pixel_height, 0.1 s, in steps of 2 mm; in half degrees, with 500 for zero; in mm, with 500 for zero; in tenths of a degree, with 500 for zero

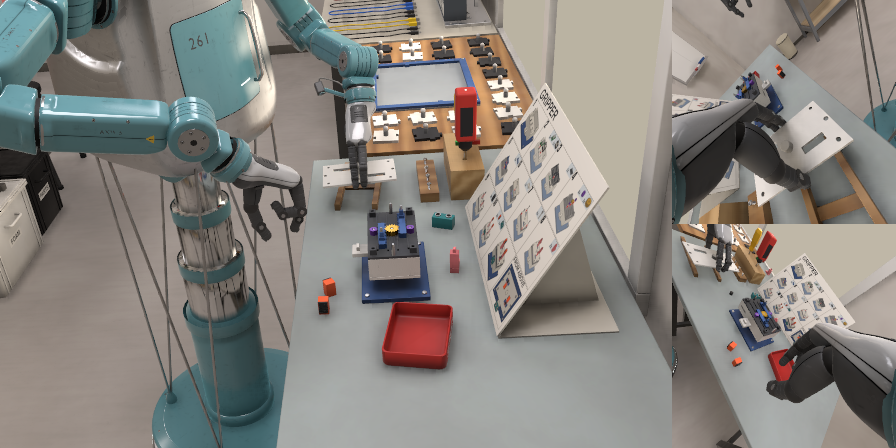R -135 580 981, 0 100 0, 92 0 40, 17, tips 15 24 124, 15 69 125, 7 44 74. L -14 712 1420, -1 100 4, -2 -4 100, 84, tips 15 0 125, 24 -100 126, 6 -98 125. Base. Camera 1599, -4 51 86, 100 9 0

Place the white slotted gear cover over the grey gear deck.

R280227509500500500501t500500500i500500500m500500500 L363164456503482501485t500490501i500502501m500508500 B500500500
